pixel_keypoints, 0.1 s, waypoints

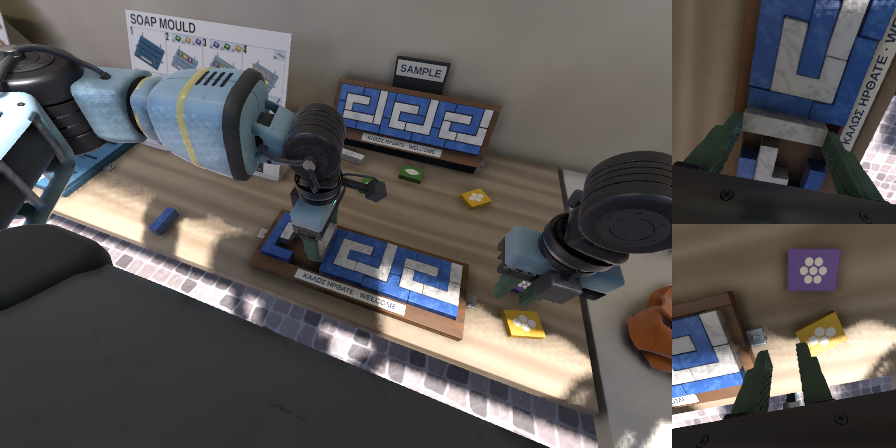R 269 105 413, 0 60 80, 94 27 -21, 25. L -24 22 507, 0 60 80, -36 75 -56, 78. Base. Head 21 53. Camera 1326, 0 -60 -80

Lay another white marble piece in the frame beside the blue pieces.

R727541501659594501691609500 L483457522478549525495495512 B500500500 E498499
